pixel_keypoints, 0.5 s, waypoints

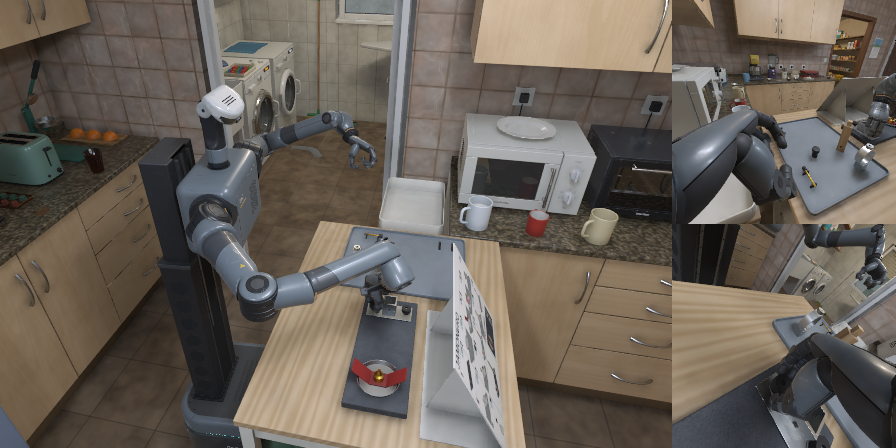R 113 233 1341, 0 83 56, -27 -54 80, 29, tips 16 24 123, 25 68 124, 6 70 124, -13 40 59. L 97 -202 1683, -9 99 -11, -95 -5 31, 12, tips 17 -26 108, 26 -66 109, 6 -44 74, -13 -40 66. Base. Camera 1005, 0 -83 -56

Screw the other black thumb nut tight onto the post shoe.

R539570500539623502534609497t500500500i500499500m500499500r500500500 L528371499522417498527418500t500500500i500500500m500500500r500500499 B500500500
